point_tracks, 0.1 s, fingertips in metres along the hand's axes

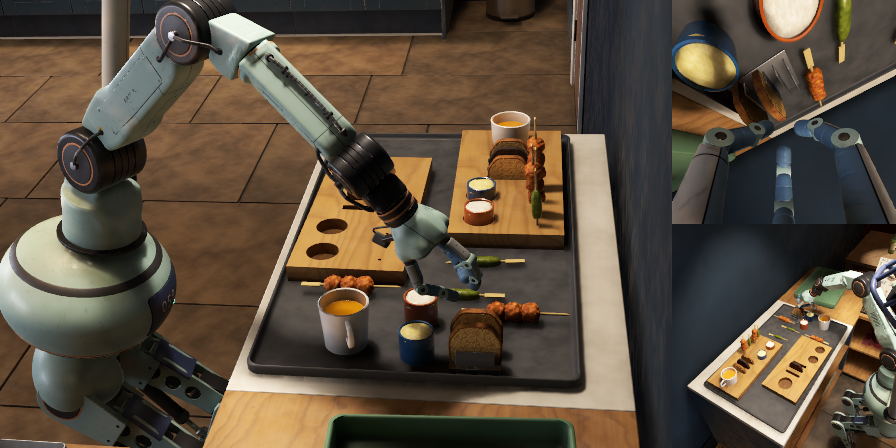R 195 92 1642, 63 71 32, 74 -68 4, 28, tips 0 -22 146, 19 11 146, -19 11 146. Base. Camera 1837, -7 -87 -50
0: (414.3, 227.8, 1.604)
1: (450.2, 293.3, 1.641)
2: (472.8, 272.4, 1.643)
3 thumb: (0.000, -0.022, 0.146)
4 index: (0.019, 0.011, 0.146)
5 middle: (-0.019, 0.011, 0.146)
base: (0.000, 0.000, 0.000)

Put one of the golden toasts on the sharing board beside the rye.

0: (417.9, 237.3, 1.604)
1: (453.1, 303.5, 1.639)
2: (476.0, 282.8, 1.642)
3 thumb: (0.000, -0.021, 0.146)
4 index: (0.020, 0.011, 0.146)
